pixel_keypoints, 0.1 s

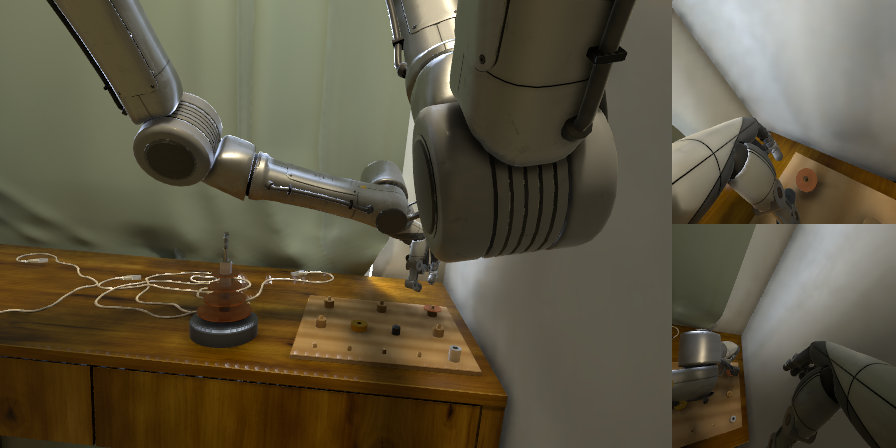R 184 -137 551, -7 98 18, 69 -8 72, 104, tips 9 -10 133, 25 112 135, 7 113 135, -11 113 131. L 177 124 827, 9 99 10, -59 13 -80, 27, tips 15 -21 122, 16 -81 124, 7 -47 80, -11 -43 71. Camera 323, 7 -98 -18

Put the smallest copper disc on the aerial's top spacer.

R649200500614337500655350500 L584505498t500500500m500500500r500500500
